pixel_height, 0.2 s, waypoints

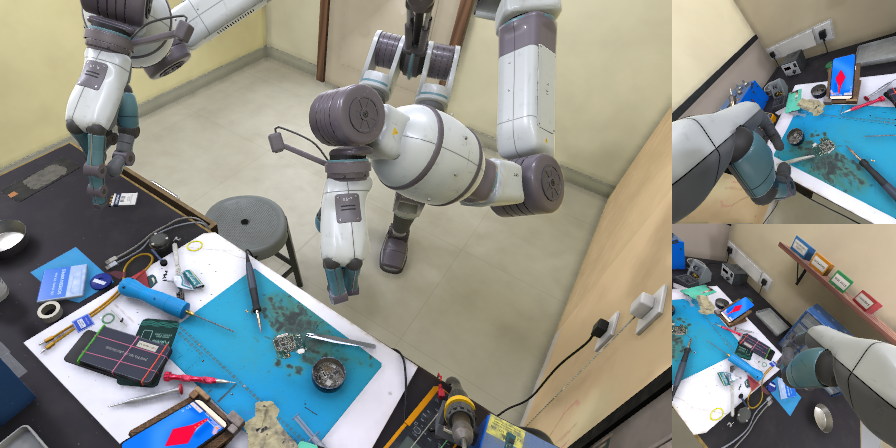R -304 464 564, 0 100 0, -29 0 -96, 0, tips 44 96 117, 40 136 150, 8 50 80. L 39 560 430, 0 100 1, -18 -1 98, 12, tips 24 -34 133, 26 -79 135, 8 -54 93. Camera 675, 6 71 70, 100 -8 0

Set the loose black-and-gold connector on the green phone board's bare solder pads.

R120165211500500500500t501501500i500500500m500500500 L311282103499491500497t500498500i500500500m500500501
